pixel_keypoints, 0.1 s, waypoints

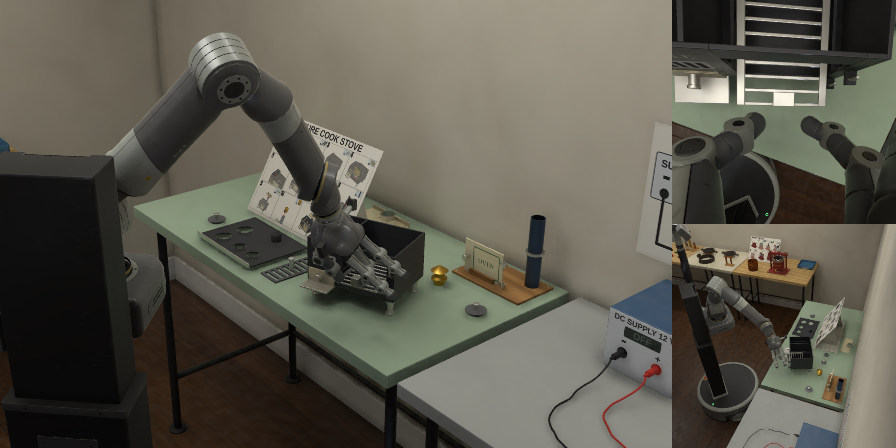R 31 118 2037, 25 73 63, 85 15 -51, 37, tips 0 -32 176, 30 122 160, 0 28 178, -30 121 160. Base. Camera 1057, 0 -91 -41

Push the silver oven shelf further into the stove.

R497535494499582500524589498t500500500i500504497m500501500r500504496 B500500500
